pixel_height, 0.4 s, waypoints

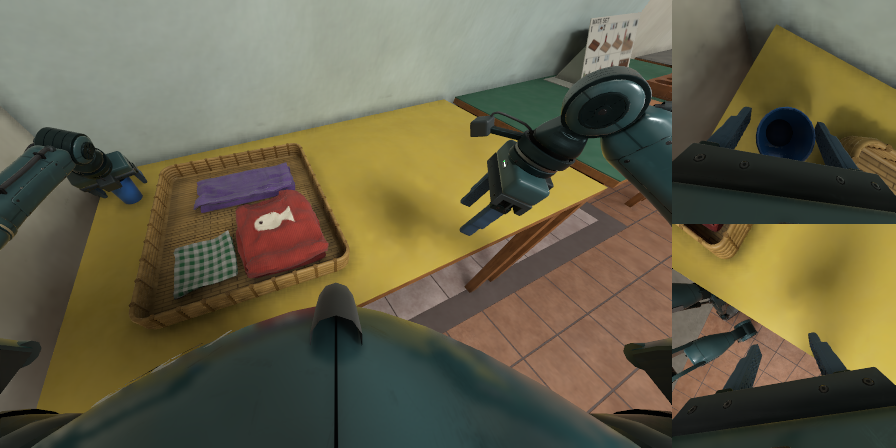R 245 309 285, -24 97 9, 35 0 94, 66. L -594 417 489, -33 84 43, 78 -1 63, 87. Base. Head 0 50. Camera 459, 0 77 64, 100 0 0

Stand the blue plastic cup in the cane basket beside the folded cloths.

R468212151 L123186037499500499500 B500500500 E500499
